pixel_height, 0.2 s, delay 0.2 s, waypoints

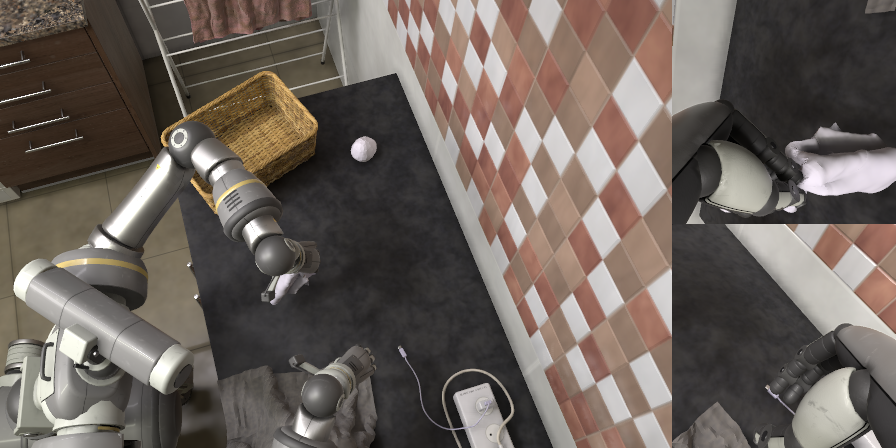R -5 1332 310, -12 98 14, 75 0 66, 24, tips 13 21 104, 17 57 106, 4 58 105, -10 59 102, -23 60 92. L -117 1294 513, -40 83 38, -91 -41 -6, 0, tips 11 -32 106, 18 -41 105, 4 -41 106, -11 -38 103, -23 -40 92. Camera 1529, -2 91 42, 100 2 0

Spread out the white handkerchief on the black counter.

R336329231533499529501t500499500i500500500m500500500r500500500l500500500 L298252265500549500501t504476491i498512495m500506497r500499500l500500500
